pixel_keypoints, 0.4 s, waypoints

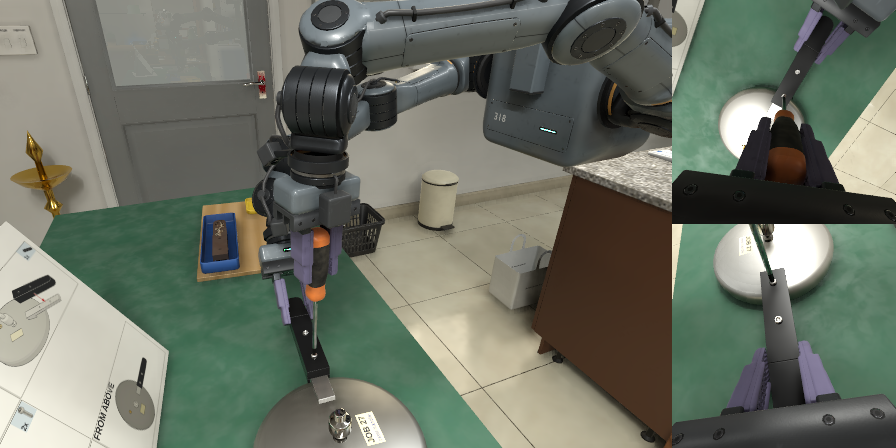R -62 151 683, 22 94 -28, -95 14 -27, 33. L -26 56 532, -4 90 44, 80 -23 55, 30. Base. Camera 499, 0 -89 -45

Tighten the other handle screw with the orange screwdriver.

R449532499468632493456636505 L481424493483550485475561505 B500500500
